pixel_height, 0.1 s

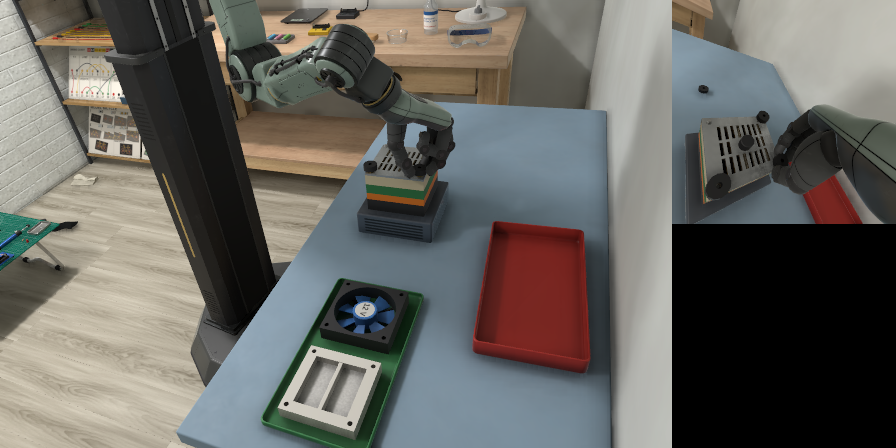R 93 470 780, 0 100 0, 94 0 34, 16, tips 19 38 148, 31 73 149, 8 73 150, -13 52 67. Camera 623, -7 60 80, 99 12 0

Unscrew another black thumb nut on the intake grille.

R418165154501474500500t500499501i499500500m500500501r500499500
